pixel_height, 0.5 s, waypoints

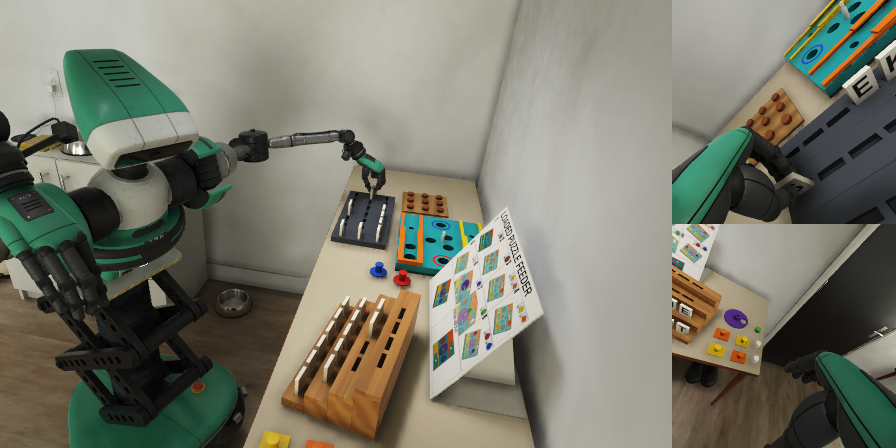R -328 388 492, 0 100 0, 86 0 -51, 96, tips 15 -12 123, 21 106 124, 4 106 125, -13 107 122, -28 104 102. L 186 699 1547, 9 99 9, -98 7 19, 3, tips 15 -36 124, 24 -54 126, 6 -55 125, -10 -40 62, -21 -39 56. Base. Camera 755, 3 48 87, 100 -7 0

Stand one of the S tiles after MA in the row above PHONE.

R069283366500500500500 L374176108499500499497t502487496i498508497m500506497r500500496l500499496 B500500500
